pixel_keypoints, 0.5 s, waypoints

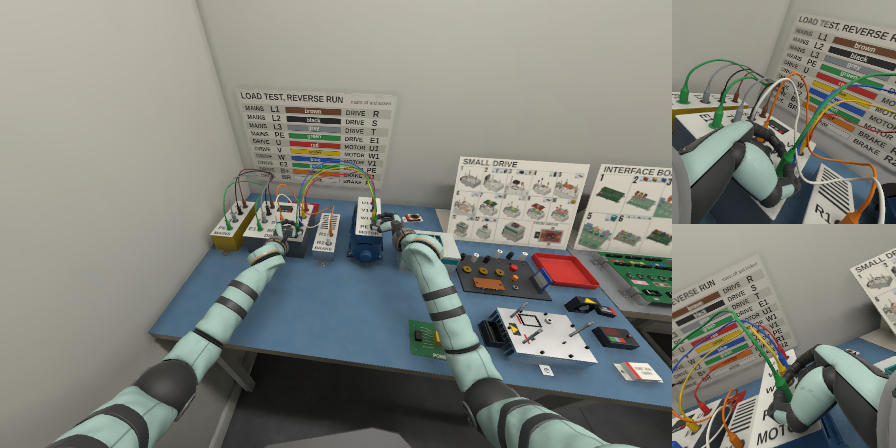R 110 -10 676, -79 -9 61, 55 -56 62, 3, tips 14 28 90, 15 48 91, 6 38 52. L -121 10 734, 66 -15 73, 70 48 -53, 2, tips 15 -29 90, 17 -49 91, 5 -38 52. Base. Head -7 36. Camera 602, 1 -75 -66

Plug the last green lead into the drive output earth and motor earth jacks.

R574499501534496505536492497t501510496i502490494m500500500 L430514502463504506461503498t503482490i502516488m500500501 B500500500
